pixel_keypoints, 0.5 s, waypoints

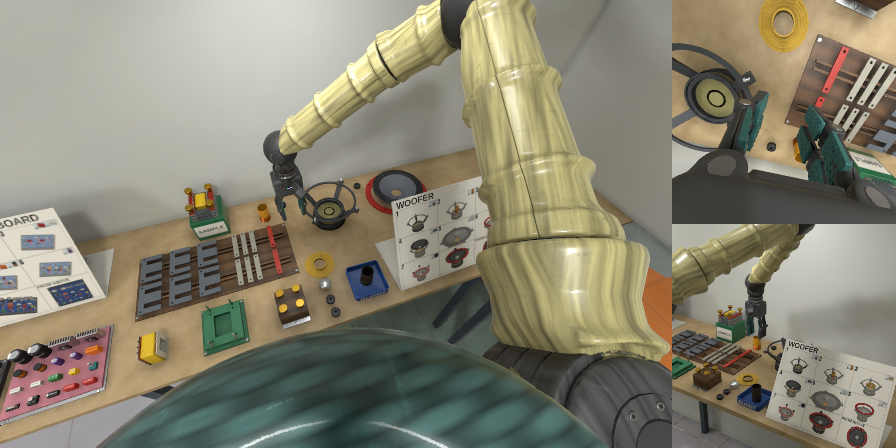R -138 -48 902, 0 62 79, -93 28 -22, 50. Base. Head -19 52. Camera 846, 0 -62 -79

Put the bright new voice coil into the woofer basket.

R417410567435447561415455561 B500500500
